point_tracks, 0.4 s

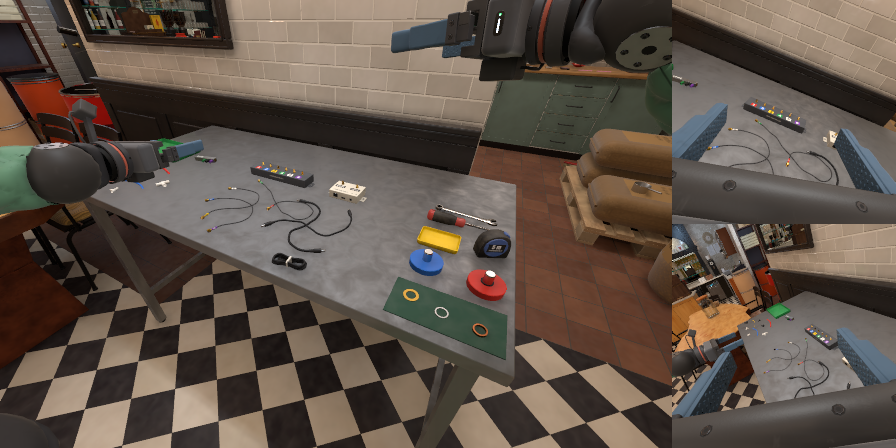R 119 -229 358, -65 -30 70, 76 -29 58, 103. L -342 -165 591, 30 -44 85, 95 9 -29, 110. Camera 465, 0 -81 -59
0: (536.3, 27.0, 0.274)
1: (398.2, 40.2, 0.322)
2: (452.9, 47.9, 0.394)
10: (118.8, 158.5, 0.489)
11: (198.0, 145.0, 0.572)
12: (149.8, 144.8, 0.610)

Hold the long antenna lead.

0: (494.0, 20.5, 0.323)
1: (379.1, 21.1, 0.349)
2: (411.2, 74.3, 0.439)
10: (119.4, 158.7, 0.490)
11: (198.3, 145.2, 0.573)
12: (150.2, 144.9, 0.611)
